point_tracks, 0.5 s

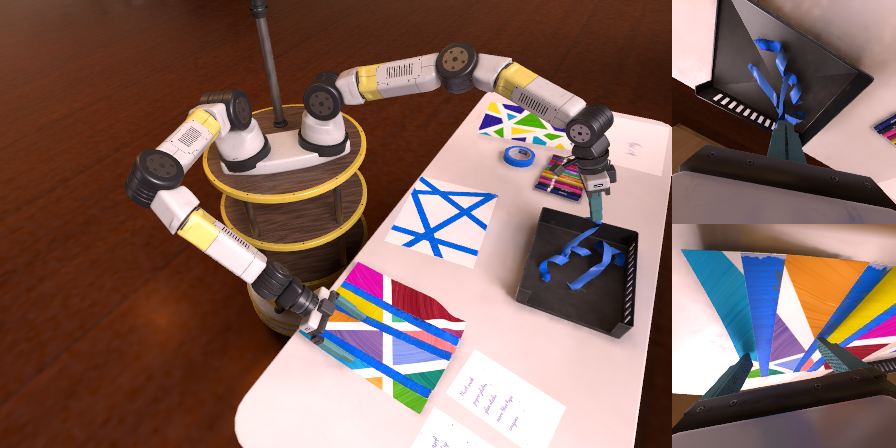R 47 285 1004, 76 59 28, 28 -69 66, 110. L 682 -25 1032, 39 77 50, 26 -62 74, 1. Camera 929, -7 -71 -70
0: (316.9, 310.2, 0.970)
1: (346.5, 358.3, 0.961)
2: (359.5, 313.4, 1.047)
10: (592.2, 175.4, 0.972)
11: (594.3, 211.1, 1.040)
12: (596.2, 215.9, 1.024)

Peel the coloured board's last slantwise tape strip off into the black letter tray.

0: (317.3, 311.5, 0.978)
1: (345.9, 359.4, 0.970)
2: (358.9, 314.9, 1.057)
10: (576.8, 219.6, 0.982)
11: (578.7, 253.1, 1.049)
12: (579.4, 258.2, 1.035)
